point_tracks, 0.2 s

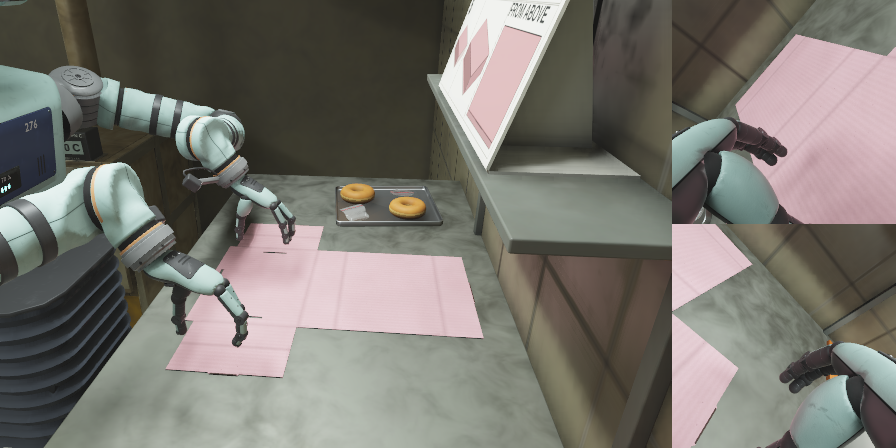R -158 134 618, 5 92 39, 97 5 -24, 68, tips 13 -1 104, 18 80 105, 3 79 105. L -133 23 900, 0 90 43, -99 -5 9, 75, tips 13 4 104, 18 -83 105, 3 -84 105. Base. Camera 1327, 0 -90 -43
0: (194.1, 242.8, 0.571)
1: (178.1, 325.7, 0.628)
2: (241.3, 333.1, 0.607)
3: (0.013, -0.001, 0.104)
4: (0.018, 0.080, 0.105)
5: (0.003, 0.079, 0.105)
10: (258.2, 173.5, 0.848)
11: (236.9, 234.2, 0.904)
12: (287.9, 236.8, 0.895)
13: (0.013, 0.004, 0.104)
14: (0.018, -0.083, 0.105)
15: (0.003, -0.084, 0.105)
base: (0.000, 0.000, 0.000)

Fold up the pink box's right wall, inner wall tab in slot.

0: (196.8, 270.5, 0.587)
1: (181.2, 349.0, 0.644)
2: (243.0, 356.8, 0.623)
4: (0.018, 0.080, 0.106)
5: (0.003, 0.080, 0.105)
10: (258.8, 195.5, 0.866)
11: (240.5, 253.9, 0.921)
12: (285.6, 256.2, 0.914)
13: (0.013, -0.003, 0.105)
14: (0.018, -0.078, 0.106)
15: (0.003, -0.080, 0.105)
